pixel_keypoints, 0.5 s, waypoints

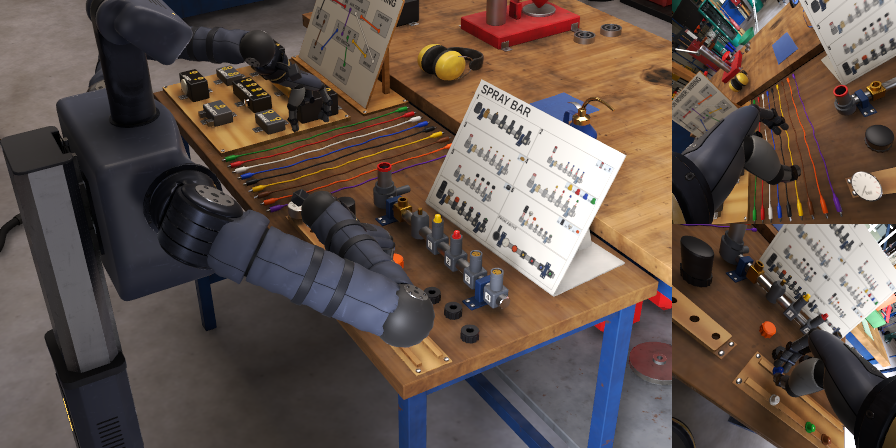R 66 91 1798, 9 82 56, 80 -39 45, 5, tips 15 35 124, 24 56 126, 7 55 125, -10 41 61, -21 40 55. L -58 -227 2033, 5 83 55, -79 37 -48, 60, tips 15 -9 124, 24 -84 125, 6 -85 126, -10 -40 66, -21 -39 60. Base. Camera 1985, -5 -83 -55

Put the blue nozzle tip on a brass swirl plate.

R604454481601536482607529483t500504499i499497499m499498499r500499501l501500501 L469269500459352501487337499t500500500i500500500m500500500r500500500l499500499 B500500500
